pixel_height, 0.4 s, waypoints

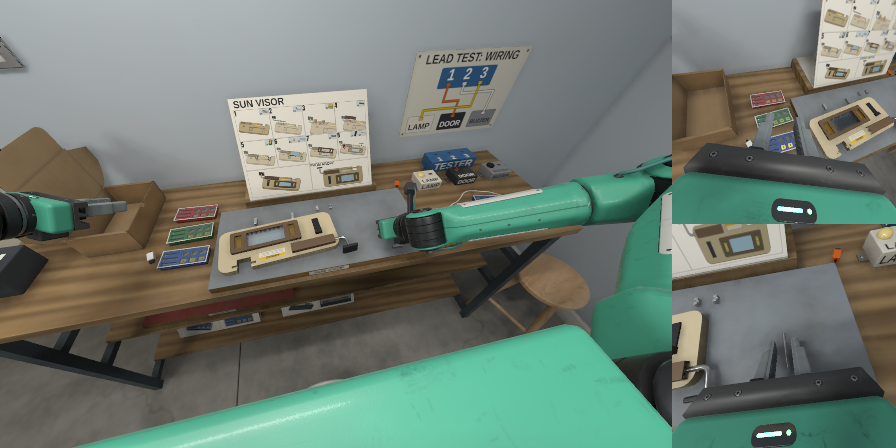R 147 502 453, -18 69 70, 97 0 25, 22. L -459 321 341, 18 59 79, 97 1 -23, 30. Base. Head -12 48. Camera 561, 0 74 67, 100 0 0

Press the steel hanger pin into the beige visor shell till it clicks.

R383225042 L110204240500500500500 B500500500
